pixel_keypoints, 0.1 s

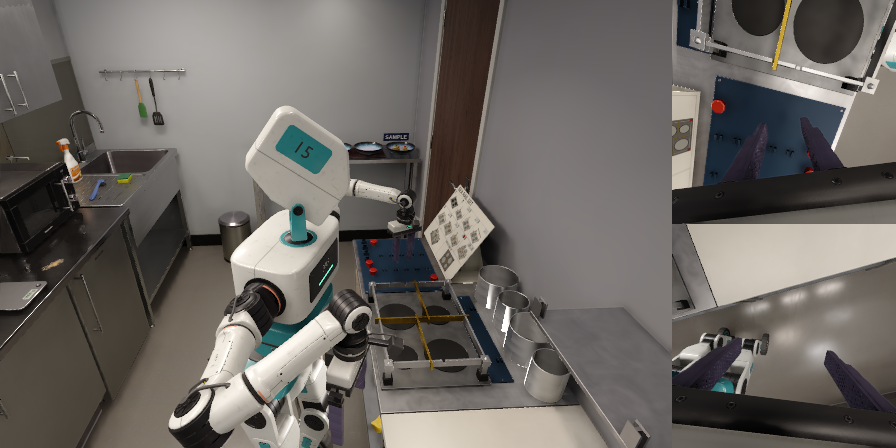R 27 381 846, 1 88 48, -35 45 -82, 128. L 267 134 1653, 1 88 47, -90 21 -37, 52. Base. Camera 1046, -1 -88 -47

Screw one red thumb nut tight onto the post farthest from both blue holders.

R512712500 L562500528553541526567534528 B500500500
